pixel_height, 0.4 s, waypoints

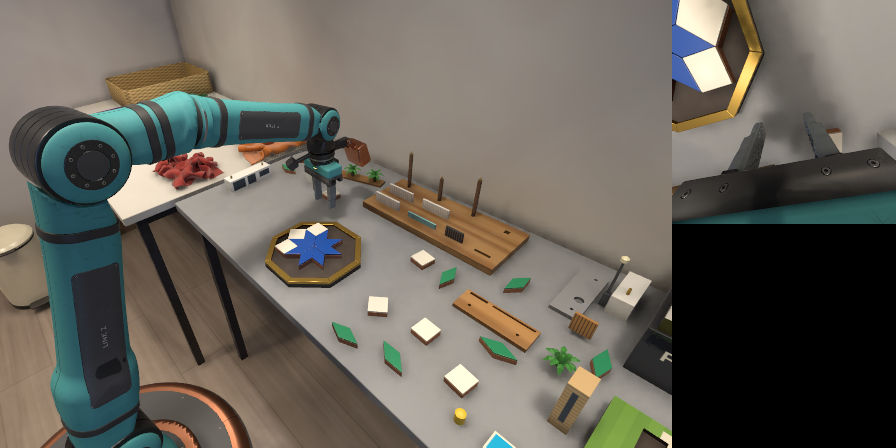R -59 587 919, 0 100 -1, -62 0 78, 51. Base. Camera 637, -3 59 81, 100 5 0

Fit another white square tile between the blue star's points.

R330186039501505500500 B500500500
